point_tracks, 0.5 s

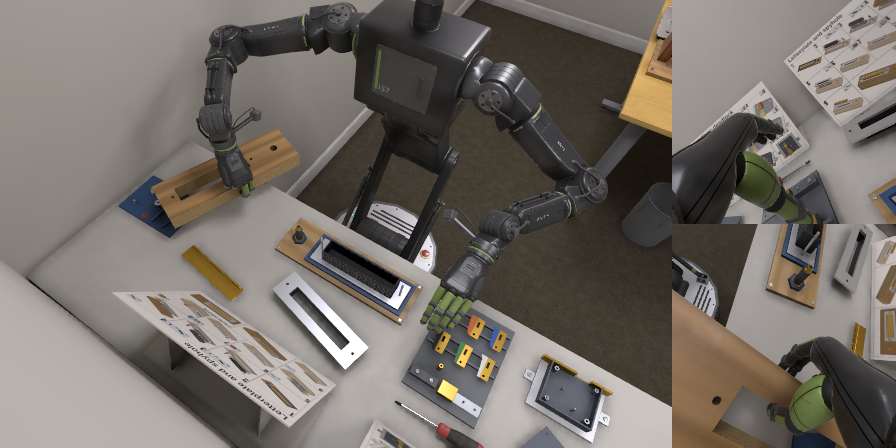R -272 -121 1185, -26 25 93, 52 85 -8, 39, tips 15 22 124, 24 76 125, 6 76 125, -10 42 56, -22 42 51. L 219 185 915, -33 81 48, 53 -27 81, 96, tips 15 12 123, 21 -106 124, 4 -106 125, -13 -107 122, -28 -104 102. Base. Camera 1007, 3 -56 -83
0: (240.7, 163.6, 1.073)
1: (233.2, 171.3, 1.187)
2: (243.6, 188.8, 1.182)
3: (0.015, 0.022, 0.124)
4: (0.024, 0.076, 0.125)
5: (0.006, 0.076, 0.125)
6: (-0.010, 0.042, 0.056)
7: (-0.022, 0.042, 0.051)
10: (461.7, 265.8, 0.857)
11: (444.1, 297.1, 0.962)
12: (426.3, 320.0, 0.868)
13: (0.015, 0.012, 0.123)
14: (0.021, -0.106, 0.124)
15: (0.004, -0.106, 0.125)
16: (-0.013, -0.107, 0.122)
17: (-0.028, -0.104, 0.102)
base: (0.000, 0.000, 0.000)

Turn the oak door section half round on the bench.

0: (249.5, 155.9, 1.084)
1: (236.0, 170.6, 1.188)
2: (247.9, 180.8, 1.191)
3: (0.018, 0.059, 0.109)
4: (0.022, 0.053, 0.119)
5: (0.005, 0.054, 0.118)
6: (-0.010, 0.042, 0.057)
7: (-0.021, 0.041, 0.052)
10: (461.8, 265.7, 0.857)
11: (444.3, 296.9, 0.962)
12: (426.4, 319.9, 0.868)
